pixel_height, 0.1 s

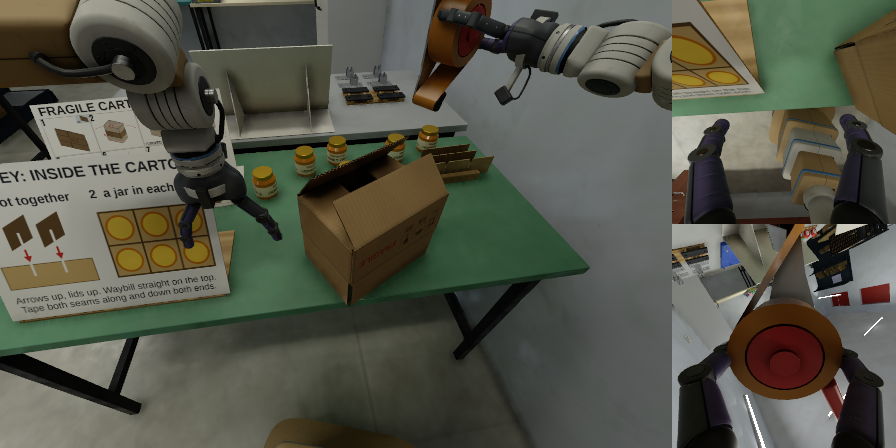R 217 115 577, -65 0 76, -69 -42 -59, 99, tips 0 -57 146, 0 58 147. L -177 358 308, -1 100 1, 99 0 12, 126, tips 0 74 146, 0 -74 147. Base. Camera 537, 0 72 69, 100 0 0

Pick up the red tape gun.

R460028423500500500485t500526499i500458496 L232237179500500500500t500500500i500500501 B490506470
